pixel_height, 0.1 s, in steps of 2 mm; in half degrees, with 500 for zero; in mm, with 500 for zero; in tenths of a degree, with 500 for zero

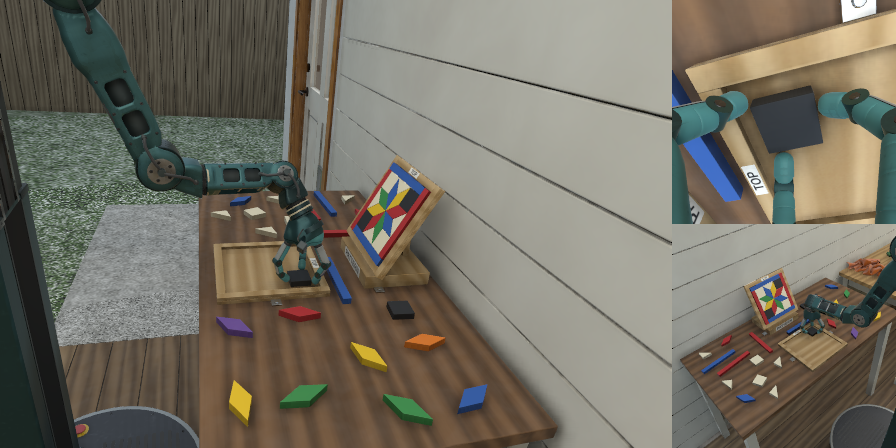R -31 580 959, 0 100 -1, -87 1 49, 63, tips 0 -41 150, 34 20 149, -34 20 149. Base. Camera 1431, 4 42 91, 100 -9 0

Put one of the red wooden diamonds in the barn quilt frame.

R300269430500500500503t500499499i501501500m499501500
